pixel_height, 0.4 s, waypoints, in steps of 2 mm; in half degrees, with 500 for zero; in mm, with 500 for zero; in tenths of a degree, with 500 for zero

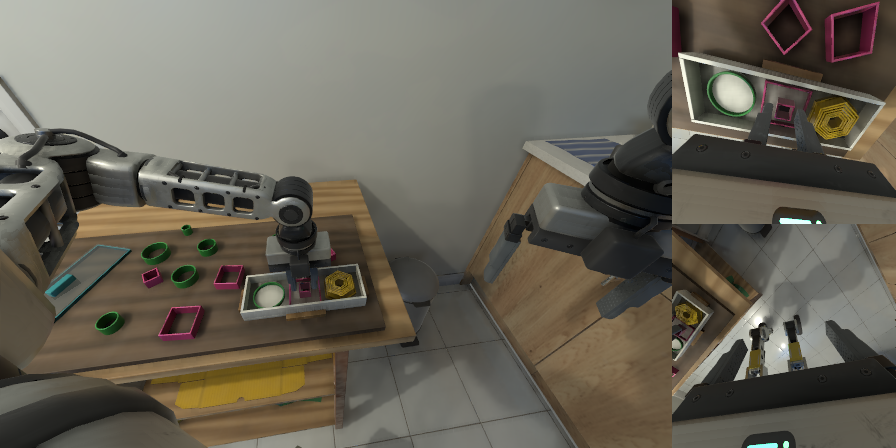R 253 252 173, 0 100 0, 92 0 -40, 110. L -67 432 309, 0 100 0, 99 0 14, 31. Base. Camera 1291, 0 66 75, 100 0 0

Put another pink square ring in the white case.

R547287520 L265274438500487500512 B500500500
